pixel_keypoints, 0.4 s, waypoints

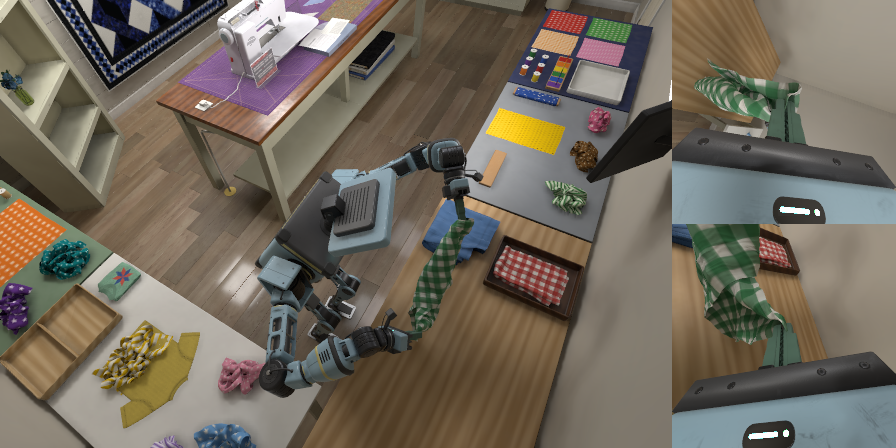R 263 358 1224, 84 5 53, 53 3 -85, 2. L 409 -17 1227, 13 98 -12, -5 -11 -99, 2. Base. Camera 1576, -8 -56 -82

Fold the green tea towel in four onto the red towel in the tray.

R543664471569670471576672464 L618445535623497550622497542 B500500500
